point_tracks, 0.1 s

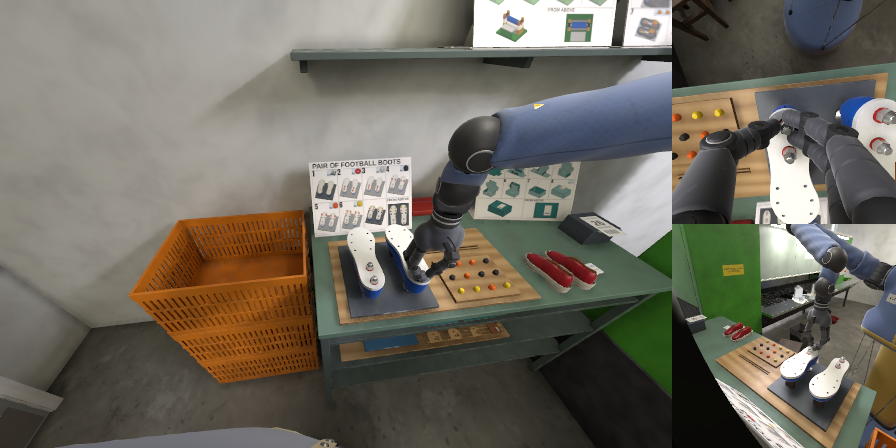R 243 131 613, 0 78 63, -100 -2 4, 4, tips 0 -16 176, 15 6 176, -15 15 177. Base. Camera 639, 0 -77 -64
0: (436.1, 238.7, 0.537)
1: (428.2, 270.9, 0.612)
2: (419.3, 270.6, 0.613)
3: (0.000, -0.016, 0.176)
4: (0.015, 0.006, 0.176)
5: (-0.015, 0.015, 0.177)
base: (0.000, 0.000, 0.000)

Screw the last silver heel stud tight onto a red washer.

0: (435.9, 238.8, 0.537)
1: (427.2, 272.0, 0.610)
2: (419.7, 269.3, 0.617)
3: (0.000, -0.004, 0.171)
4: (0.015, 0.004, 0.175)
5: (-0.015, 0.006, 0.174)
